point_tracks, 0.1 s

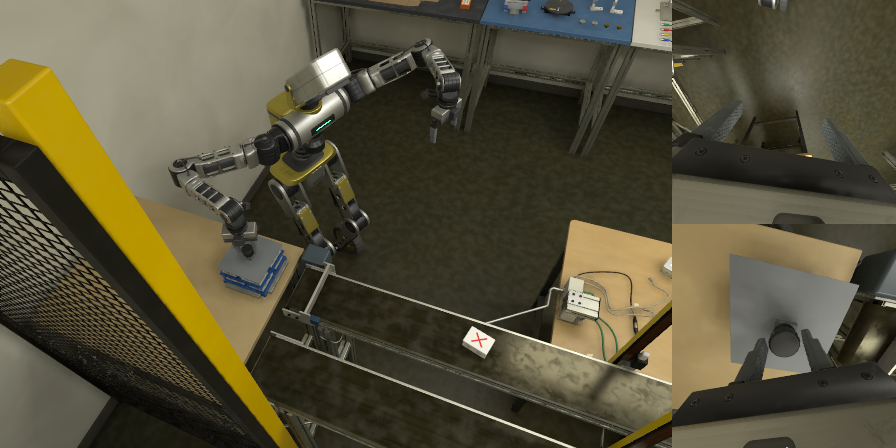R -310 85 1646, 8 60 80, 100 -6 -6, 48. L 389 -338 1713, 8 60 80, 71 -60 37, 110. Base. Camera 1456, -8 -60 -80
0: (237.3, 227.0, 1.550)
1: (236.2, 247.9, 1.648)
2: (255.5, 246.7, 1.644)
10: (446.1, 103.1, 1.617)
11: (453.6, 120.3, 1.737)
12: (431.1, 139.1, 1.689)
base: (0.000, 0.000, 0.000)

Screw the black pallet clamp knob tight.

0: (237.3, 227.0, 1.550)
1: (238.5, 247.8, 1.647)
2: (253.2, 246.9, 1.644)
10: (446.1, 103.0, 1.617)
11: (453.6, 120.2, 1.737)
12: (431.1, 139.0, 1.688)
